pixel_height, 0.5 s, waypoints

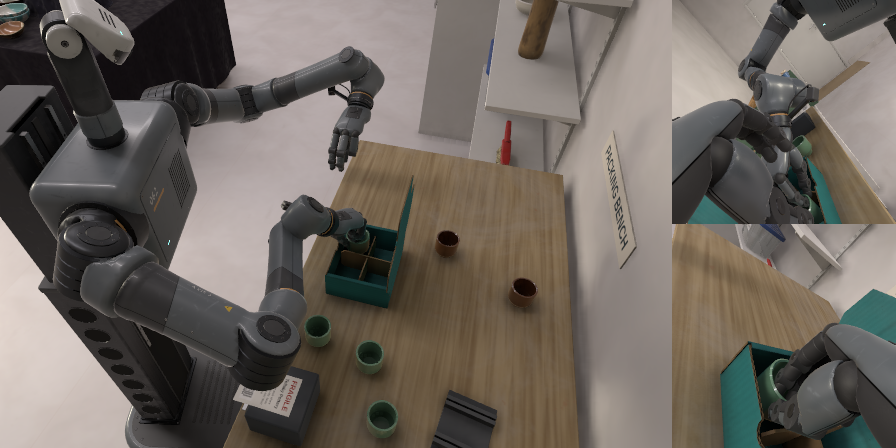R 28 861 770, 13 99 6, 78 -14 61, 1, tips 17 39 123, 24 57 124, 6 56 125, -14 43 56. L 9 717 906, -11 92 -38, 27 39 88, 60, tips 17 -9 124, 27 -85 125, 6 -85 125, -13 -41 67. Base. Camera 941, 0 72 69, 100 0 0

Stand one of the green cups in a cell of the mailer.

R348245058500500500499t502517494i499491497m500490495r500500500 L340160224500500500501t500500500i500500500m500500500r500500500 B500500500
